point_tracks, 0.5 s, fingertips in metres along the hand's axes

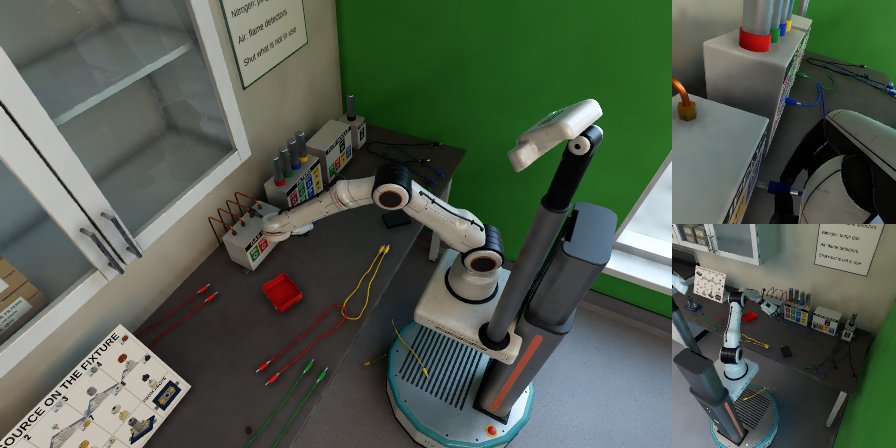R -187 37 1561, -22 49 85, 58 -63 51, 0, tips 23 52 155, 26 80 156, 9 64 89, -14 61 79, -31 59 71. Base. Camera 2049, -7 -67 -73
0: (291.2, 217.2, 1.459)
1: (285.7, 234.1, 1.556)
2: (288.9, 230.8, 1.566)
3 thumb: (0.023, 0.052, 0.155)
4 index: (0.026, 0.080, 0.156)
5 middle: (0.009, 0.064, 0.089)
6 ring: (-0.014, 0.061, 0.079)
7 little: (-0.031, 0.059, 0.071)
base: (0.000, 0.000, 0.000)

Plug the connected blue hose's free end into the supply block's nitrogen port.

0: (291.2, 217.2, 1.459)
1: (285.5, 234.1, 1.555)
2: (288.9, 230.7, 1.566)
3 thumb: (0.026, 0.070, 0.146)
4 index: (0.029, 0.065, 0.148)
6 ring: (-0.014, 0.062, 0.078)
7 little: (-0.031, 0.059, 0.072)
